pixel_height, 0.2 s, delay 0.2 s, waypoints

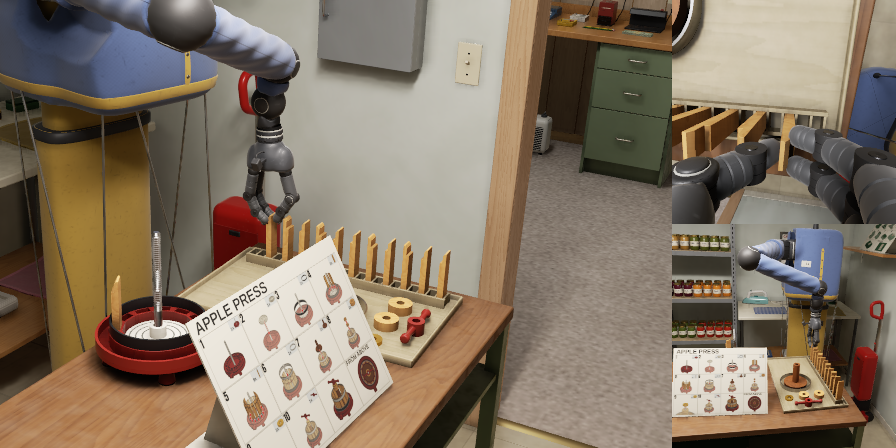R -108 817 2064, 6 100 -2, -91 6 41, 4, tips 0 -13 176, 15 14 178, -15 13 178. Camera 948, 2 37 93, 100 -5 0

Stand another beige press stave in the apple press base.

R269188198500500500496t500510496i500492497m500491497
